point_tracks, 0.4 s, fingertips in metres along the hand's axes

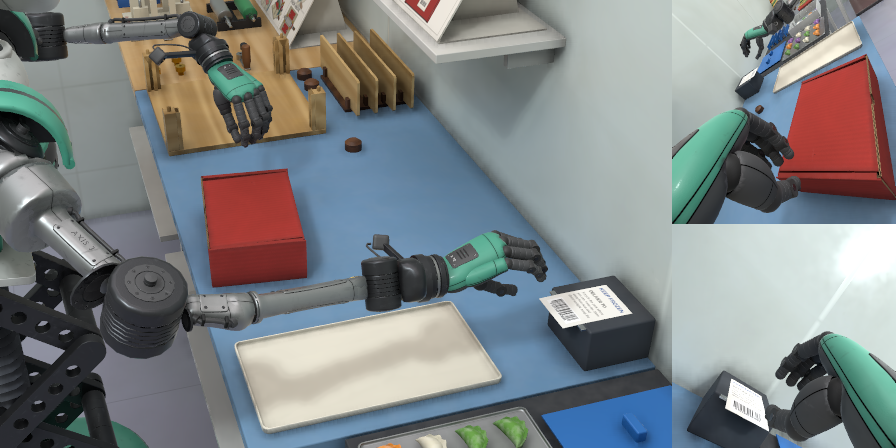R 265 76 1428, 75 42 52, 60 -75 -26, 30, tips 15 24 124, 21 70 125, 4 70 125, -12 70 122, -27 72 109. L -172 -158 1815, 16 92 37, -60 -20 77, 19, tips 15 -30 124, 21 -64 125, 4 -64 125, -13 -64 122, -27 -67 109. Base. Camera 975, -1 -85 -53
0: (462.8, 241.8, 1.366)
1: (508.0, 288.6, 1.435)
2: (530.9, 262.7, 1.422)
3 thumb: (0.015, 0.024, 0.124)
4 index: (0.021, 0.070, 0.125)
5 middle: (0.004, 0.070, 0.125)
6 ring: (-0.012, 0.070, 0.122)
7 little: (-0.027, 0.072, 0.109)
10: (227.3, 72.6, 1.771)
11: (235.0, 134.9, 1.830)
12: (246.5, 137.8, 1.800)
13 thumb: (0.015, -0.030, 0.124)
14 index: (0.021, -0.064, 0.125)
15 middle: (0.004, -0.064, 0.125)
16 ring: (-0.013, -0.064, 0.122)
17 little: (-0.027, -0.067, 0.109)
base: (0.000, 0.000, 0.000)

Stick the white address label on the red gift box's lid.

0: (460.5, 238.5, 1.367)
1: (506.0, 285.5, 1.436)
2: (528.8, 259.4, 1.423)
5 middle: (0.004, 0.069, 0.125)
10: (225.9, 71.8, 1.775)
11: (233.8, 134.1, 1.834)
12: (245.3, 136.9, 1.803)
13 thumb: (0.015, -0.029, 0.125)
15 middle: (0.004, -0.063, 0.125)
base: (0.002, -0.004, 0.014)
